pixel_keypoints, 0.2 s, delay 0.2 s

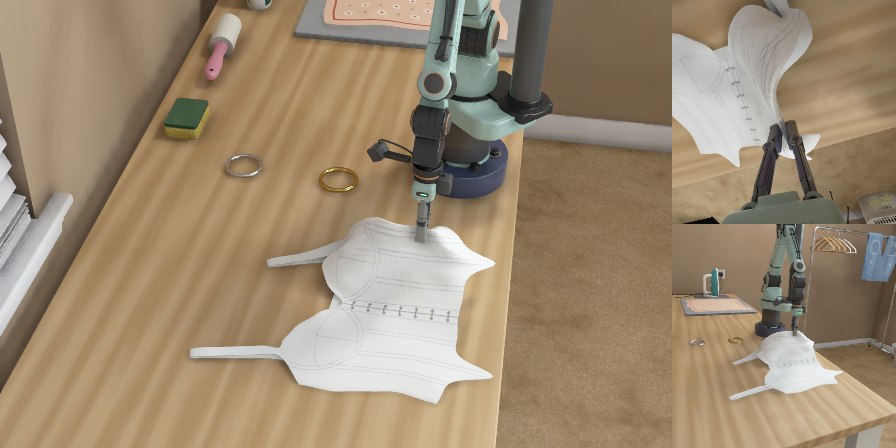R 134 9 1734, -1 78 63, 26 -61 75, 6. Camera 1216, 1 -78 -63

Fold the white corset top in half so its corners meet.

R586444458580544462583529460
